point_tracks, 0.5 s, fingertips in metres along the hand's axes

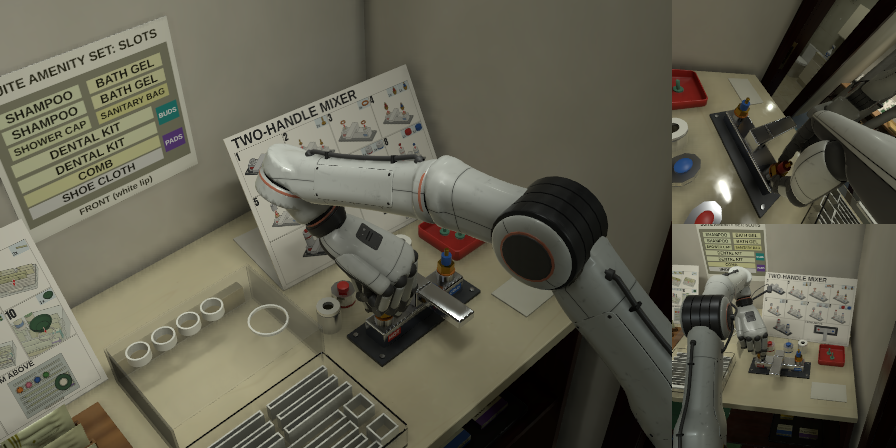R 80 135 1210, 6 76 65, 94 18 -30, 10, tips 21 45 177, 22 87 179, 10 64 89, -15 60 80, -31 60 72. Base. Camera 964, -6 -77 -64
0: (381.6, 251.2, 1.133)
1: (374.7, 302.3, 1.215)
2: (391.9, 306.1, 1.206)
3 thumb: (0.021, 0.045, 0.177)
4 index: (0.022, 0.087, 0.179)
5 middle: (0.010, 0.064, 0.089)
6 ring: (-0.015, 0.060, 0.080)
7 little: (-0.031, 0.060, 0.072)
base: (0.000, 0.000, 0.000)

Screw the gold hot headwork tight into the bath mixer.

0: (381.5, 250.3, 1.134)
1: (371.7, 302.2, 1.216)
2: (394.8, 305.7, 1.206)
3 thumb: (0.020, 0.037, 0.177)
4 index: (0.021, 0.095, 0.179)
5 middle: (0.010, 0.063, 0.091)
6 ring: (-0.015, 0.059, 0.082)
7 little: (-0.031, 0.059, 0.074)
